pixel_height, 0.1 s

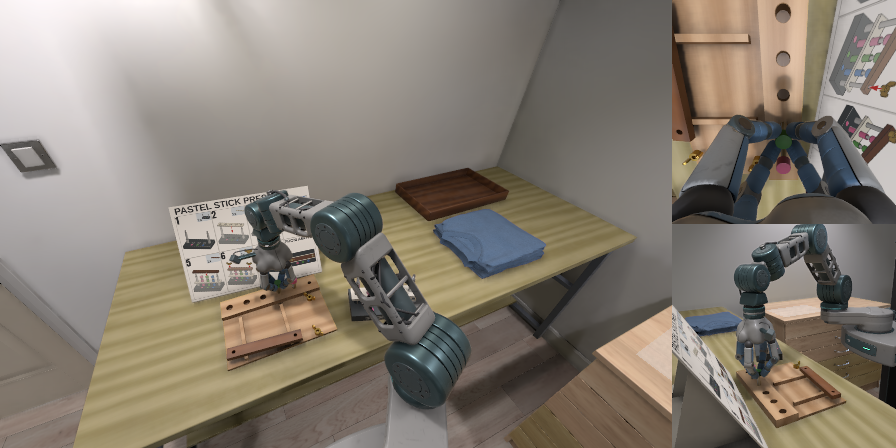R -179 656 558, 0 100 0, 39 0 92, 17, tips 0 -18 157, 17 0 157, 0 18 157, -18 0 157. Base. Camera 724, 0 61 79, 100 0 0

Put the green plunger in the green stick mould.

R275275094500501500485t500507496i487500494m500486493r512500494 B500500500
